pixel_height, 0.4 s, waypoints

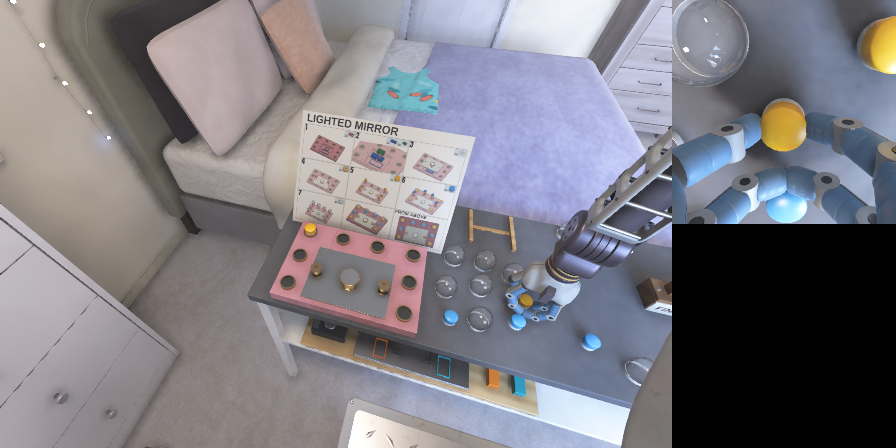R 428 651 306, 0 100 0, 80 0 -60, 23, tips 18 -19 146, 18 19 146, -18 6 141, -18 -4 140. Base. Camera 672, 0 76 64, 100 0 0

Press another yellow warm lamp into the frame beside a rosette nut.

R520293070500499500485t500528487i500462480m500478487r500521488 B500500500
